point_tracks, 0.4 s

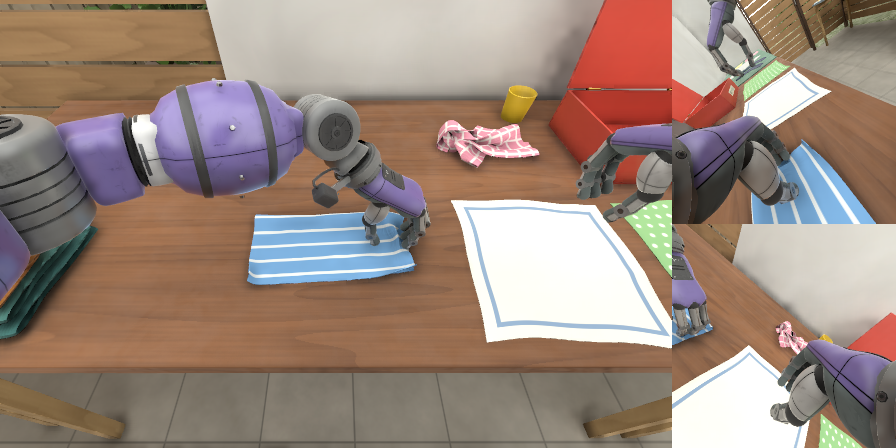R 352 -31 419, 0 66 75, -17 -74 65, 27, tips 15 26 125, 21 68 126, 4 68 125, -12 68 121. L 89 24 512, 0 66 75, -100 0 0, 34, tips 15 -22 124, 21 -71 125, 4 -71 125, -12 -72 121. Base. Head 0 49. Camera 428, 0 -66 -75
0: (672.0, 117.1, 0.330)
1: (613.3, 212.4, 0.404)
2: (587.9, 188.0, 0.435)
3: (0.015, 0.026, 0.125)
4: (0.021, 0.068, 0.126)
5: (0.004, 0.068, 0.125)
6: (-0.012, 0.068, 0.121)
10: (402.3, 181.9, 0.422)
11: (373.4, 238.0, 0.512)
12: (407.0, 238.0, 0.512)
13: (0.015, -0.022, 0.124)
14: (0.021, -0.071, 0.125)
15: (0.004, -0.071, 0.125)
16: (-0.012, -0.072, 0.121)
base: (0.000, 0.000, 0.000)
head: (-0.001, 0.851)

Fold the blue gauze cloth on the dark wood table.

0: (672.0, 116.9, 0.329)
1: (613.3, 212.3, 0.404)
2: (587.8, 187.8, 0.435)
3: (0.015, 0.025, 0.124)
4: (0.021, 0.068, 0.125)
5: (0.004, 0.067, 0.125)
6: (-0.012, 0.067, 0.121)
10: (400.8, 188.9, 0.431)
11: (372.6, 242.6, 0.521)
12: (405.7, 242.7, 0.521)
13: (0.015, -0.022, 0.125)
14: (0.021, -0.072, 0.125)
15: (0.004, -0.072, 0.125)
